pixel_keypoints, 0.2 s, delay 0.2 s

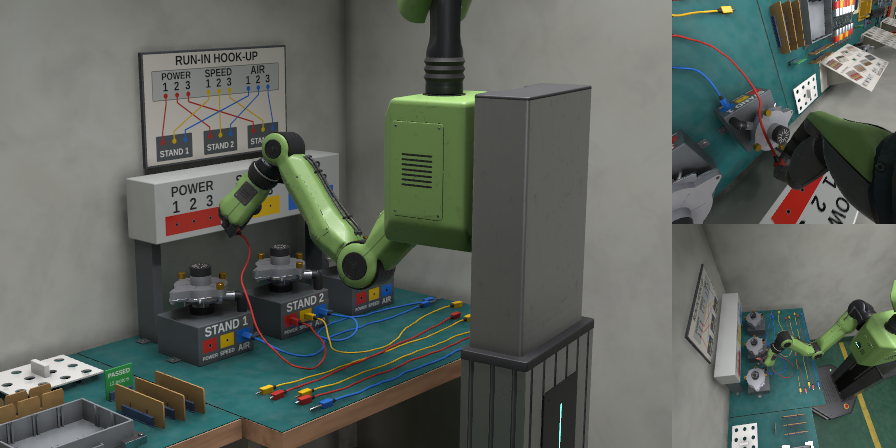R -206 9 2208, -23 44 87, -66 59 -47, 0, tips 16 37 124, 16 59 124, 7 45 63, -10 43 56. Base. Camera 733, -1 -98 -21

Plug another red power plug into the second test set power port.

R391451508387492506382502506t502524489i505477489m500500500r500500500 B500500500
